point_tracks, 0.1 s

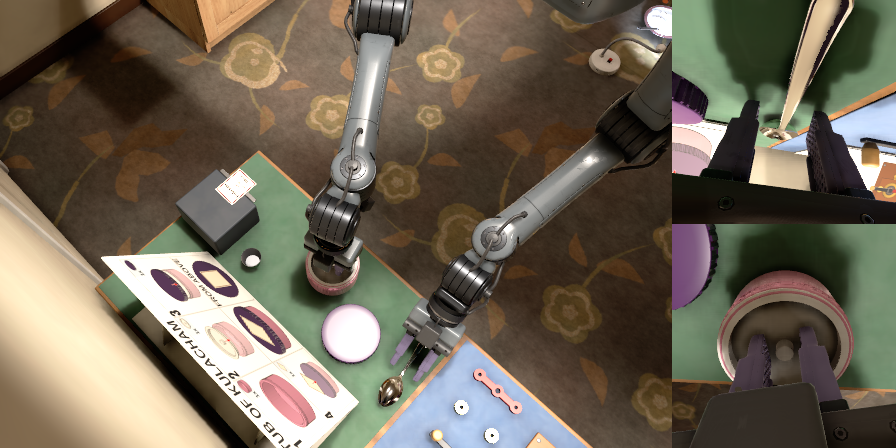R -7 75 1119, -2 40 92, -87 -45 18, 26. L 134 261 1076, -43 80 41, 81 55 -22, 40. Base. Camera 1109, 2 -40 -92
0: (332.6, 238.6, 1.009)
1: (342.1, 267.5, 1.115)
2: (321.1, 256.3, 1.123)
10: (439.9, 316.0, 1.027)
11: (420.7, 373.6, 1.069)
12: (393.8, 354.2, 1.083)
base: (0.000, 0.000, 0.000)

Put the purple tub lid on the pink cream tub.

0: (332.7, 237.5, 1.004)
1: (342.2, 266.7, 1.110)
2: (321.1, 255.4, 1.119)
10: (440.6, 315.1, 1.020)
11: (421.6, 372.3, 1.065)
12: (394.6, 352.8, 1.078)
